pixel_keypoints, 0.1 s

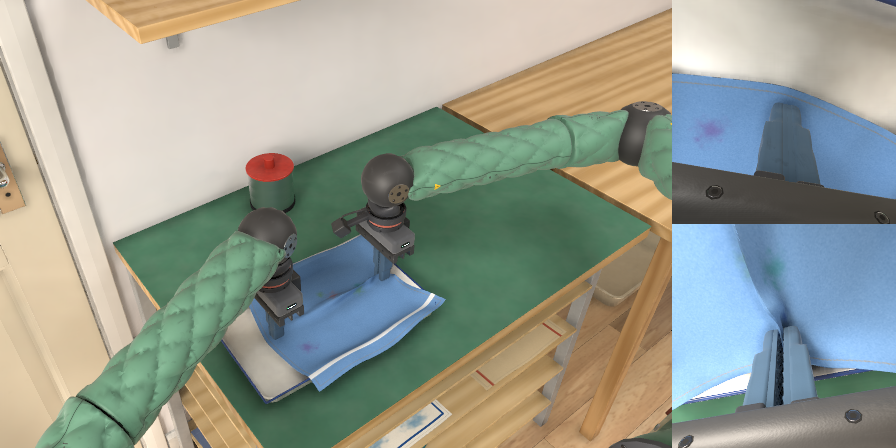R 86 88 1179, 0 77 64, -57 -52 64, 3. L -101 179 1071, 0 77 64, -59 -51 62, 0. Base. Camera 838, -1 -77 -64

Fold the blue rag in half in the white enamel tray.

R548497502548576503542567500 L435582501 B500500500
